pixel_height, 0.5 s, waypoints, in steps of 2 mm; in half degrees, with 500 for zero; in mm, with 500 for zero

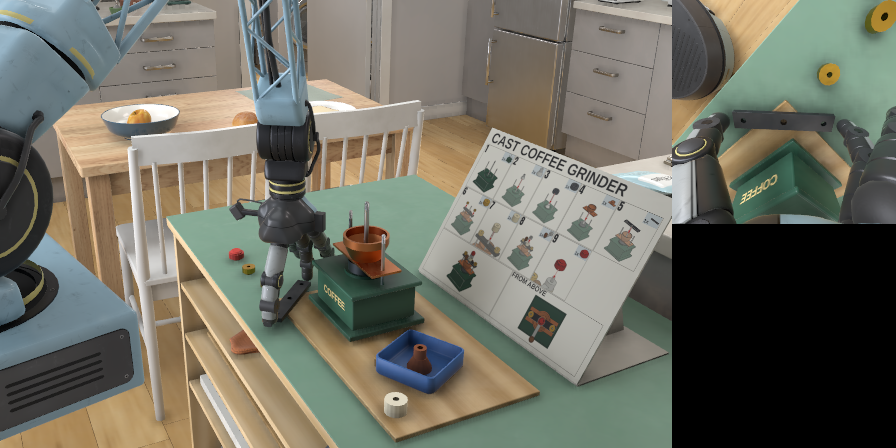R -78 628 1179, 0 100 -1, 33 1 94, 145, tips 0 -85 176, 30 125 157, 0 83 179, -30 125 157. Camera 1445, 0 39 92, 100 0 0

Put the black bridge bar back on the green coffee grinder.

R289293404500500500490t500504500i500499501m500497500r500500500
